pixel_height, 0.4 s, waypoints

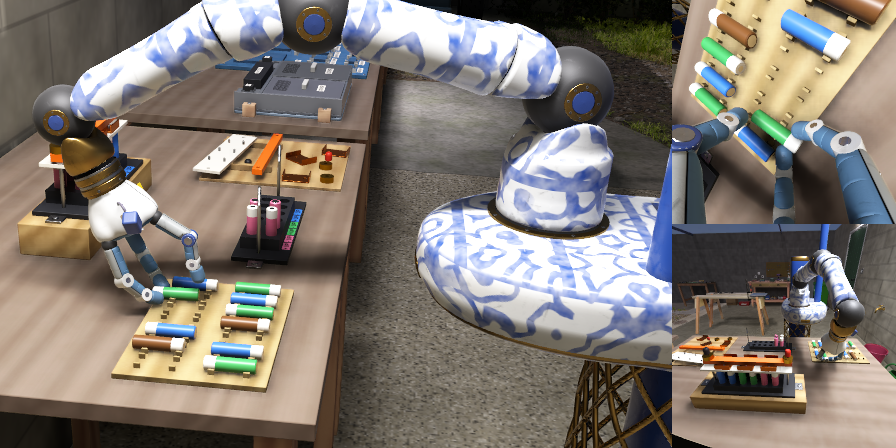R -198 530 1021, 46 89 -2, -88 46 8, 39, tips 0 -48 147, 15 9 148, -15 9 148. Base. Camera 557, 2 39 92, 100 -5 0

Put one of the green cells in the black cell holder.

R163285027500500500468t500520499i484493497m514493498 B500500500
